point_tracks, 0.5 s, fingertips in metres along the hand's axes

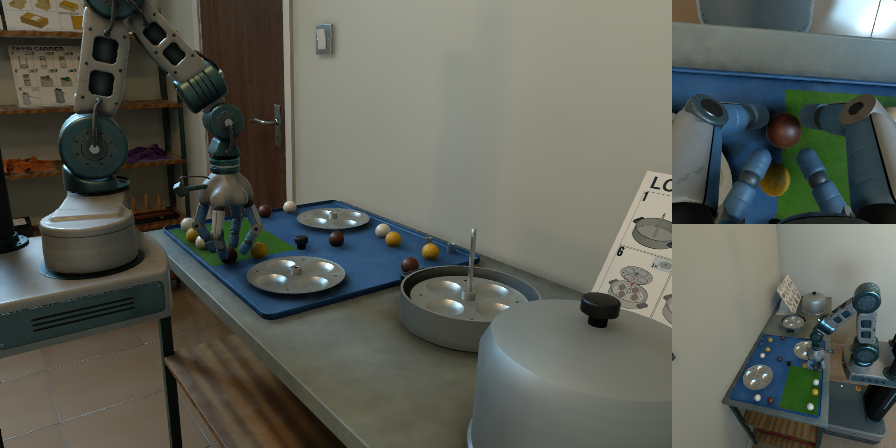R -226 46 1151, -1 96 29, 13 -29 95, 44, tips 0 -32 157, 32 0 158, 0 31 157, -32 0 157. Base. Camera 1243, 1 -96 -29
0: (225.0, 189.4, 1.116)
1: (222.6, 250.2, 1.120)
2: (232.3, 240.3, 1.181)
3 thumb: (0.000, -0.032, 0.157)
4 index: (0.032, 0.000, 0.158)
5 middle: (0.000, 0.031, 0.157)
6 ring: (-0.032, 0.000, 0.157)
base: (0.000, 0.000, 0.000)

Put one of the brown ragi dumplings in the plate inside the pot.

0: (224.6, 194.9, 1.119)
1: (222.5, 255.5, 1.123)
2: (232.3, 245.2, 1.184)
4 index: (0.032, 0.000, 0.157)
5 middle: (0.000, 0.032, 0.157)
